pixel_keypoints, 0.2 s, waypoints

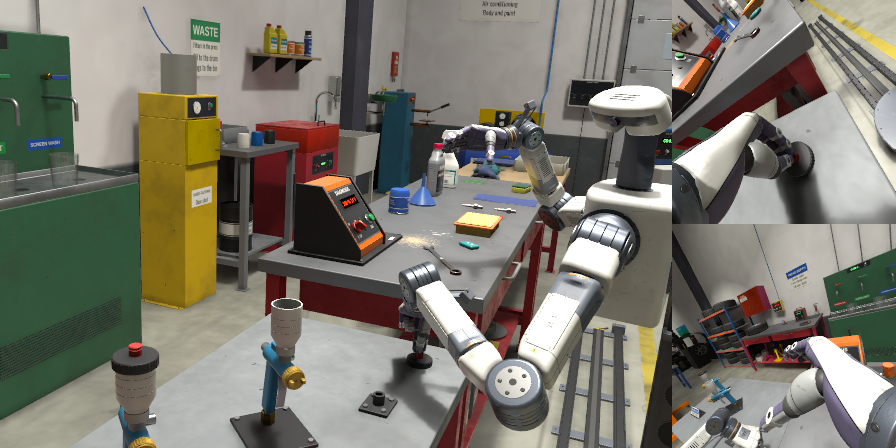R 340 -189 1632, -48 58 -66, -87 -43 25, 96, tips 15 -12 123, 21 106 124, 4 106 125, -13 107 122, -28 104 102. L 193 283 1471, -7 96 26, -16 25 -96, 0, tips 15 -42 124, 23 -50 124, 5 -47 125, -11 -43 56, -22 -42 51. Base. Camera 654, 5 -97 -24

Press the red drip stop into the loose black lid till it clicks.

R645356500651402500609375500 L587613500583688499583682499t501489496i499503499m500503498r501501501l501501500 B500499500
